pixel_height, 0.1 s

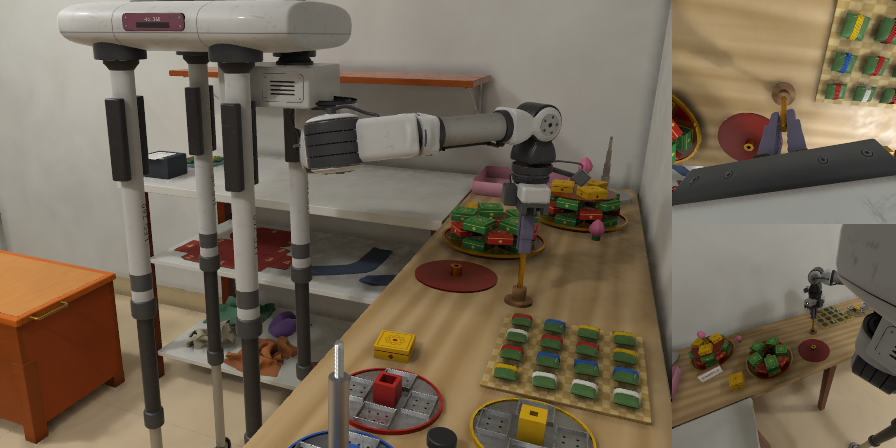R 346 365 1033, 0 100 -1, -10 -1 -100, 9. Base. Camera 479, 0 30 95, 100 -1 0

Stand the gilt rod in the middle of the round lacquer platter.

R524238126500500500491 B500500500
